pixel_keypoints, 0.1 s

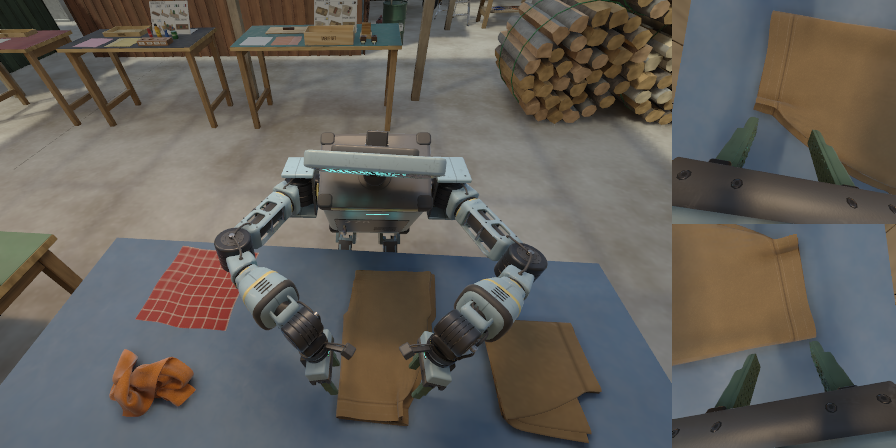R -5 386 776, 33 77 55, -6 60 -80, 61. L 197 383 754, -26 77 59, 9 -59 80, 61. Base. Camera 1736, -4 -69 -72

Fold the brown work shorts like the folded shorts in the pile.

R482699491500710496498760498 L595705493572714498575765500 B500500500
